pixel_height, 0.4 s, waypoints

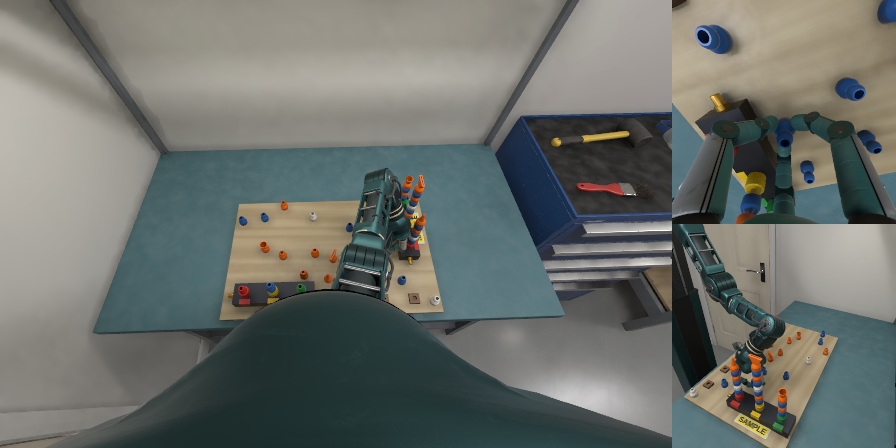R 158 788 401, 0 100 0, -69 0 73, 18, tips 0 -16 151, 15 9 151, -15 9 151. Base. Camera 839, 0 86 51, 100 0 0

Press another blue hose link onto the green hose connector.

R377248087500449499502t500528482i466481473m534481472 B500500500
